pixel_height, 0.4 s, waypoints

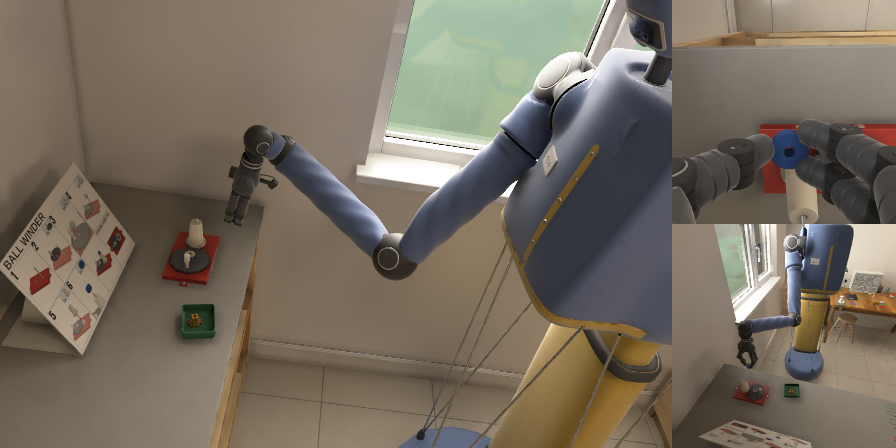R -132 1098 1414, -18 98 3, -12 1 -99, 16, tips 0 -19 176, 15 19 178, -15 20 178. Base. Camera 1237, 9 61 79, 99 -14 0

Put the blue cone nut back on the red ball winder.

R219209150511417492485t500517492i500485495m500484494 B500500500
